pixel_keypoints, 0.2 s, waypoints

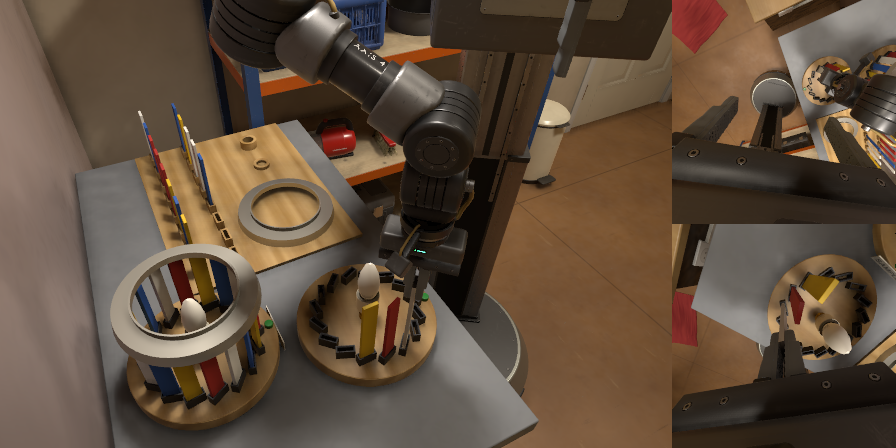R 118 98 733, -1 73 68, -95 -21 22, 5. L 288 -157 483, 0 73 68, -99 -10 10, 110. Base. Camera 759, 0 -73 -68

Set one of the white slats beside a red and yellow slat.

R586514505583602506570597504 L845101500 B500500500
